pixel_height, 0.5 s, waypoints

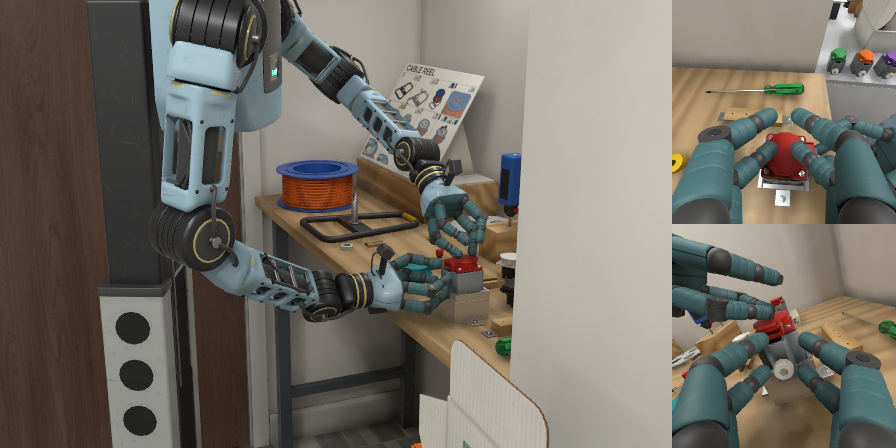R 174 497 1380, 94 0 35, 33 34 -88, 26, tips 19 -21 131, 19 21 131, -19 21 131, -19 -21 131. L 227 439 1401, 34 57 -75, -91 0 -42, 11, tips 19 14 131, 19 -14 131, -19 -14 131, -19 14 131. Base. Camera 575, 0 28 96, 100 1 0

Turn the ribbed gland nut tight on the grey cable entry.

R432277073383500457499t500500500i500500500m500500500r500500500 L466246130501500500501t500500500i500500500m500499501r500505502 B500500500
